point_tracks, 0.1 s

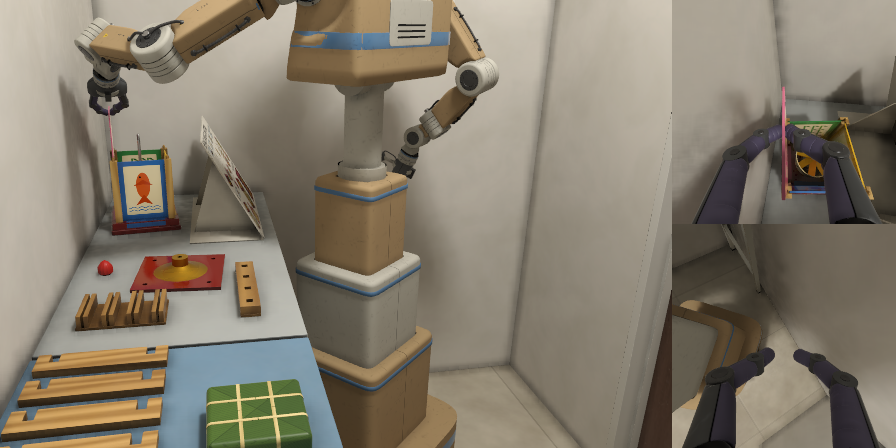R 167 -81 1946, -34 78 53, 38 -40 83, 21, tips 0 -19 146, 0 19 147. L -595 -296 1586, -29 37 88, 94 -8 34, 0, tips 0 7 145, 0 -7 146. Base. Camera 1341, 2 -95 -32
0: (401.5, 166.9, 1.882)
1: (384.8, 200.1, 1.929)
2: (388.7, 195.4, 1.963)
3: (0.000, -0.019, 0.146)
4: (0.000, 0.019, 0.147)
10: (106.2, 84.1, 1.480)
11: (112.2, 110.3, 1.589)
12: (104.1, 110.4, 1.583)
13: (0.000, 0.007, 0.145)
14: (0.000, -0.007, 0.146)
base: (0.000, 0.000, 0.000)

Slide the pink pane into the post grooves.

0: (401.5, 166.8, 1.882)
1: (384.8, 200.1, 1.929)
2: (388.7, 195.4, 1.963)
4: (0.000, 0.019, 0.146)
10: (107.0, 98.5, 1.490)
11: (113.1, 123.4, 1.600)
12: (105.0, 123.6, 1.593)
13: (0.000, -0.009, 0.138)
14: (0.000, 0.016, 0.133)
